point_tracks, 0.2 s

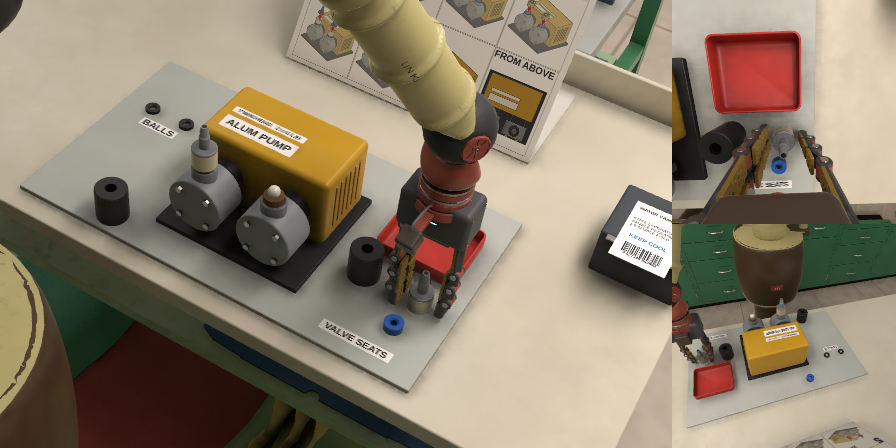R 108 87 1391, -9 69 71, 86 42 -29, 46. Camera 1880, 9 -69 -72
0: (436.1, 225.8, 1.305)
1: (398.1, 280.6, 1.400)
2: (444.3, 303.2, 1.381)

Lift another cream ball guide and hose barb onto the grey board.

0: (438.6, 216.9, 1.295)
1: (400.2, 272.7, 1.390)
2: (446.7, 295.4, 1.371)
